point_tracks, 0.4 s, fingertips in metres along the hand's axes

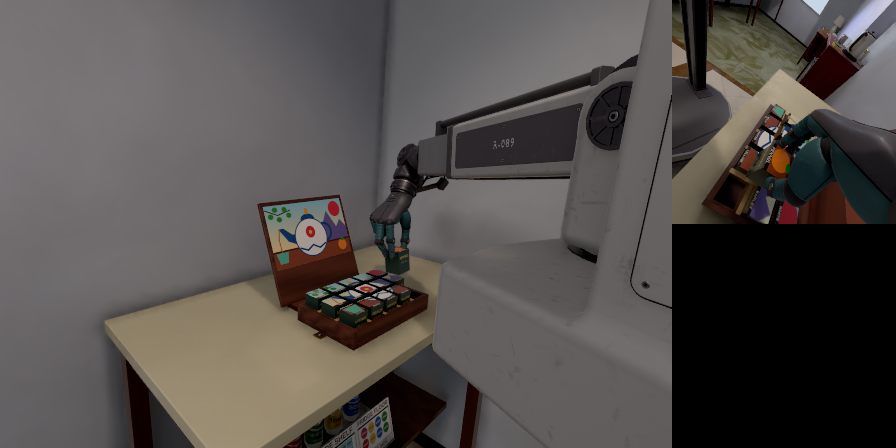R 139 62 869, 7 98 21, -73 20 -66, 37, tips 15 16 122, 24 68 123, 6 68 123, -8 29 64, -17 31 56. Base. Camera 390, 4 -97 -22
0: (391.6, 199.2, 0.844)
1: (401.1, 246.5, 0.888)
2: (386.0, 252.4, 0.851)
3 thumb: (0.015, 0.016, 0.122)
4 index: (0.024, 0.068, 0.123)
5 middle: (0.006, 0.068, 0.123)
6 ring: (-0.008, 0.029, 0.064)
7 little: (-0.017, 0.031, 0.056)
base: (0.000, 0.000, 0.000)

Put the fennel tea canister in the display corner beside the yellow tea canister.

0: (404.8, 215.6, 0.863)
1: (411.9, 261.7, 0.903)
2: (402.1, 266.7, 0.874)
3 thumb: (0.016, 0.030, 0.120)
4 index: (0.023, 0.060, 0.122)
5 middle: (0.006, 0.063, 0.122)
6 ring: (-0.008, 0.029, 0.063)
7 little: (-0.017, 0.031, 0.057)
